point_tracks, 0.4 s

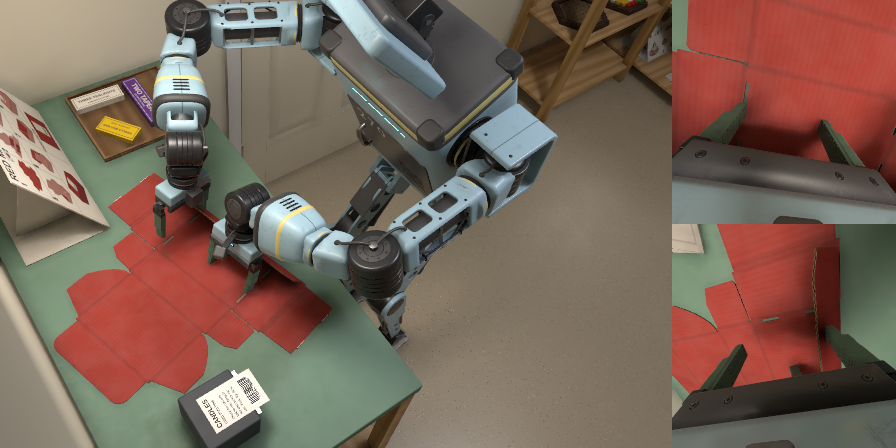R -341 -14 1487, -19 65 73, 60 -51 61, 110. L -233 107 1483, -27 71 65, -77 -56 30, 100. Base. Camera 2128, 11 -57 -81
0: (182.0, 178.6, 1.398)
1: (158.4, 231.9, 1.447)
2: (202.2, 202.1, 1.526)
10: (239.0, 233.2, 1.406)
11: (209.9, 255.8, 1.501)
12: (249.2, 287.5, 1.466)
base: (0.000, 0.000, 0.000)

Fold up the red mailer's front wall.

0: (172.3, 194.8, 1.405)
1: (152.2, 246.3, 1.463)
2: (195.9, 213.4, 1.535)
10: (238.6, 234.6, 1.413)
11: (210.9, 257.6, 1.510)
12: (249.8, 288.9, 1.471)
